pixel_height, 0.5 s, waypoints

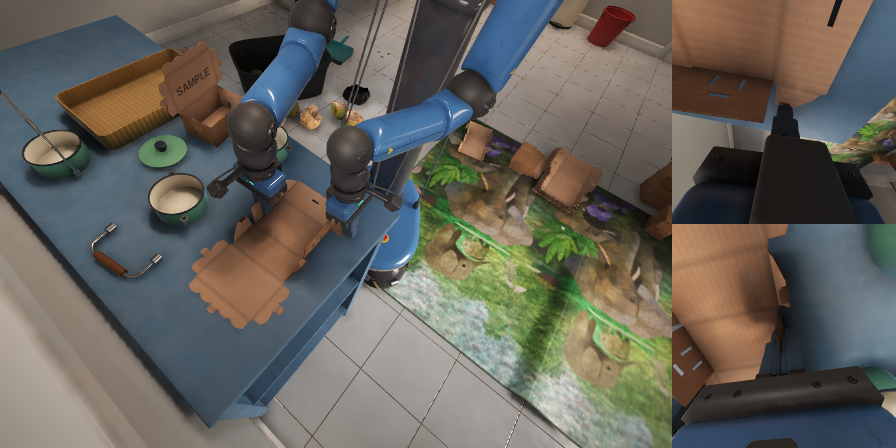R -101 566 389, 0 100 0, -81 0 58, 5. L 88 573 344, 14 99 -10, 59 0 81, 0. Base. Camera 593, 9 85 53, 99 -10 0

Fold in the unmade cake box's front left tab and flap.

R264206027500500500495 L348230015500500500500 B500500500
